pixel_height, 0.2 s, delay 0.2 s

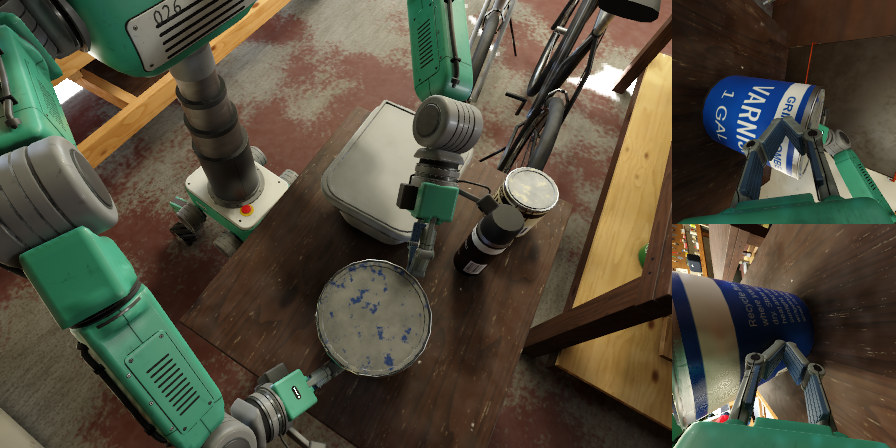R 17 642 85, 69 52 50, -47 85 -24, 0. L 136 529 210, -15 62 -77, 2 -77 -63, 0. Camera 736, 2 88 48, 100 -2 0

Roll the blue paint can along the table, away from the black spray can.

R342366095507502497500 L367260209495530500500
